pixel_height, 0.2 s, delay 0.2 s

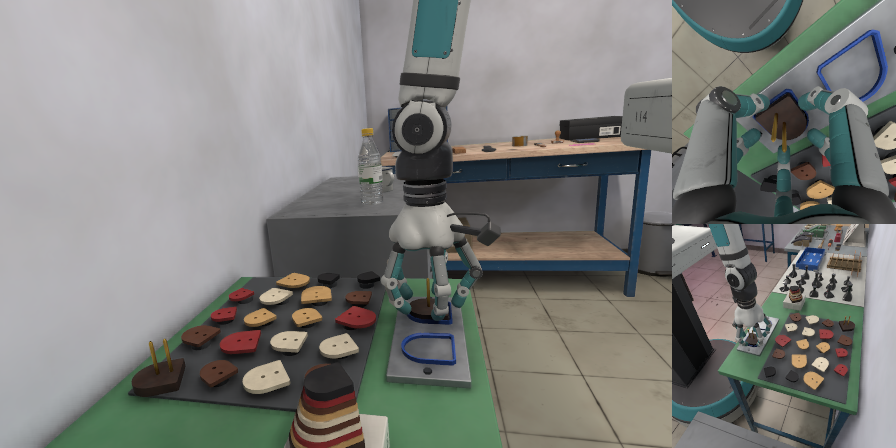R 116 272 545, 0 100 0, -97 0 24, 65, tips 0 -41 146, 39 -13 146, 23 32 146, -24 33 147, -38 -12 146. Base. Camera 303, -2 26 97, 100 9 0

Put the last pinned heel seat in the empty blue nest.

R424254101500499500501t500500500i500500500m501500500r499501500l500500500 B500500500
